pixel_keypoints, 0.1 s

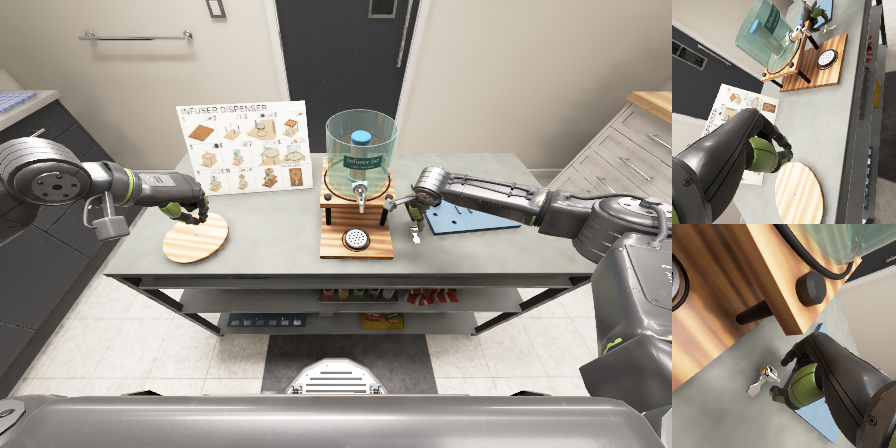R 256 -5 714, 34 72 60, -14 -59 79, 21, tips 15 21 125, 15 72 126, 6 43 74, -10 40 66, -21 39 60. L -297 -10 484, -13 52 85, -71 55 -44, 0, tips 15 -42 124, 17 -54 126, 6 -44 68, -10 -41 60, -22 -40 55. Base. Head 0 52. Camera 604, 0 -62 -78

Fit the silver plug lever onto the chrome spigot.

R573457514580506518575497507t499500500i500500500m500500500r500500499l500500500 L335435500357495500366488500t500497499i500503499m500500500r500501500l501500500 B500500500 E500500
